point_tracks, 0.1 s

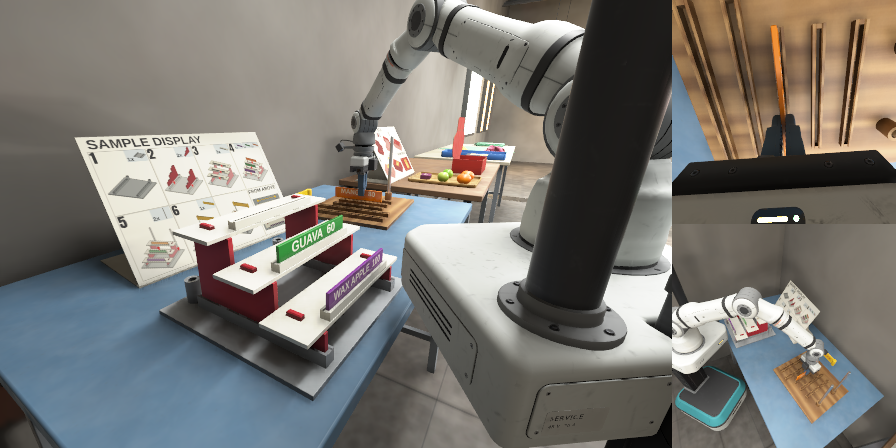R 88 -108 1029, -1 95 33, 43 -29 85, 4. Base. Camera 1100, 1 -95 -32
0: (362.3, 154.9, 0.990)
1: (359.7, 191.7, 1.019)
2: (362.3, 190.3, 1.039)
base: (0.000, 0.000, 0.000)

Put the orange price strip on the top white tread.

0: (362.3, 153.2, 0.988)
1: (359.9, 190.0, 1.019)
2: (362.0, 188.9, 1.036)
